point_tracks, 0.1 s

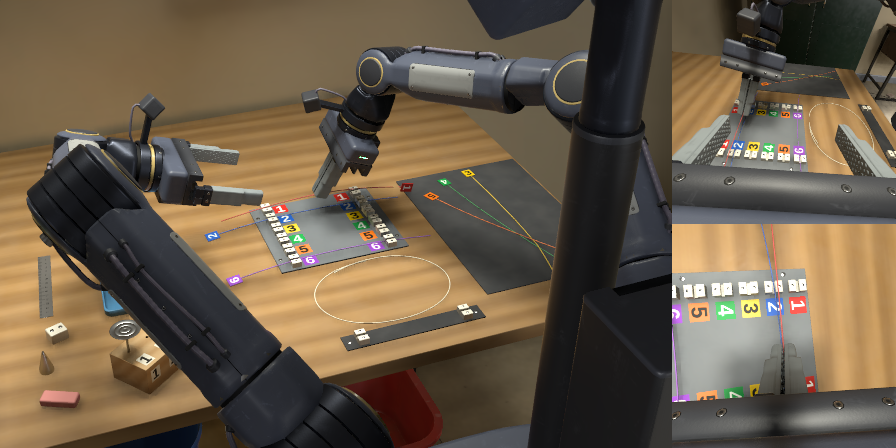R -22 -56 1477, -42 74 53, -31 -66 68, 1. L -133 -66 1322, 89 7 44, 35 51 -79, 110. Base. Camera 807, -1 -84 -55
0: (354.4, 126.6, 1.414)
1: (323.1, 191.6, 1.470)
2: (319.0, 183.0, 1.484)
10: (156.1, 167.6, 1.269)
11: (253.1, 198.2, 1.271)
12: (227.9, 154.7, 1.373)
base: (0.000, 0.000, 0.000)

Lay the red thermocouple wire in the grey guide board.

0: (351.5, 130.9, 1.422)
1: (320.2, 196.2, 1.476)
2: (315.0, 186.0, 1.493)
